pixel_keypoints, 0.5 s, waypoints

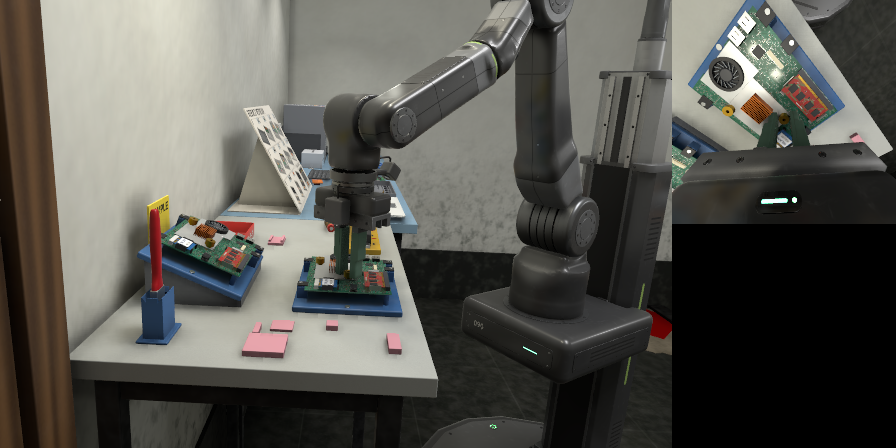R 20 68 820, -4 97 24, 77 18 -61, 17. Camera 309, 4 -97 -24

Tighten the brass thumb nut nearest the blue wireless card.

R511426508495537500520542515
